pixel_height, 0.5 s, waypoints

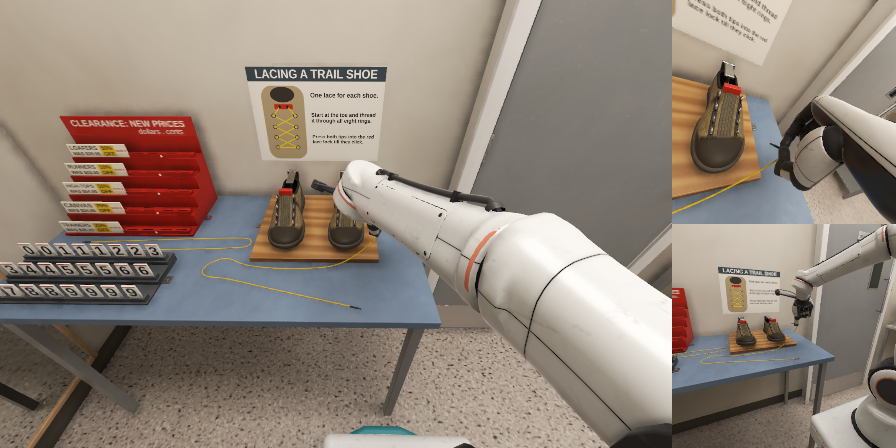R 120 453 551, 6 97 22, 56 -22 80, 0, tips 24 58 155, 26 75 157, 9 64 89, -15 61 79, -31 59 72. Base. Camera 587, 0 63 78, 100 0 0

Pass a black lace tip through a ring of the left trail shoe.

R368212149498457489500t503519489i504483489m500500500r500500500l501500500 B500500500
